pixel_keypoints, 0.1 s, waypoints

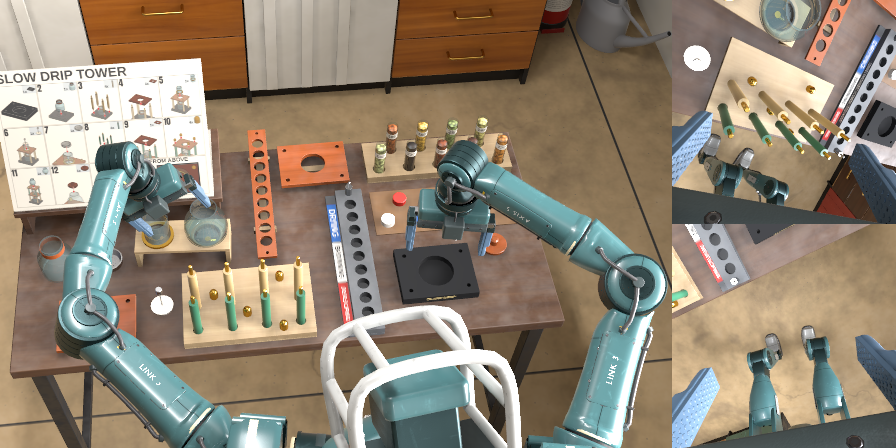R 185 35 1587, -3 59 81, 100 8 -2, 110. L -293 -17 1724, 30 41 86, 89 -44 -10, 110. Base. Camera 1708, 3 -59 -81

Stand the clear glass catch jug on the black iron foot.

R617465500 L291433483342474492273510472
